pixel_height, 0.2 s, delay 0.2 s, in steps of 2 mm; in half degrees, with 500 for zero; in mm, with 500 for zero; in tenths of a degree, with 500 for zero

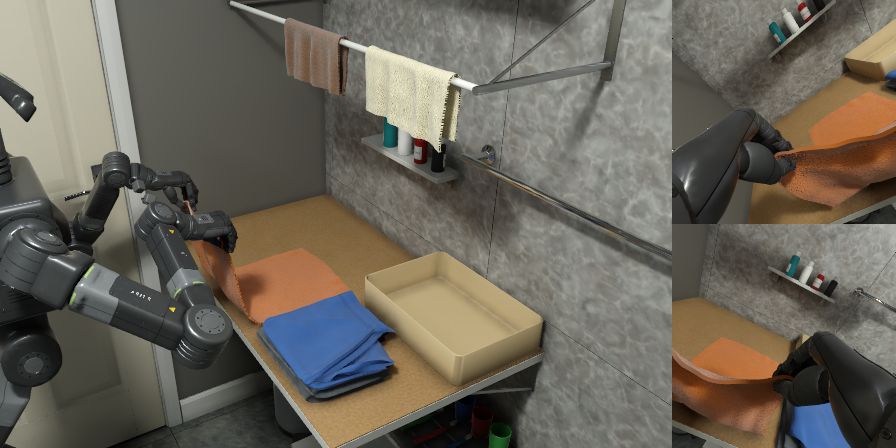R -281 768 1374, 19 89 41, 80 -39 47, 0, tips 15 41 124, 22 52 126, 2 47 124, -12 47 122, -27 48 109. L -397 767 1570, 35 92 16, -80 39 -47, 0, tips 15 -37 125, 22 -50 125, 3 -49 125, -13 -47 122, -28 -49 109. Base. Camera 1806, 0 46 89, 100 1 0

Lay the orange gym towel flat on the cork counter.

R217256501493500512500t504533482i497476488m502492496r500501500l500501500 L186220501493500511500t504463482i496520490m502509495r500500500l501500500 B500500500
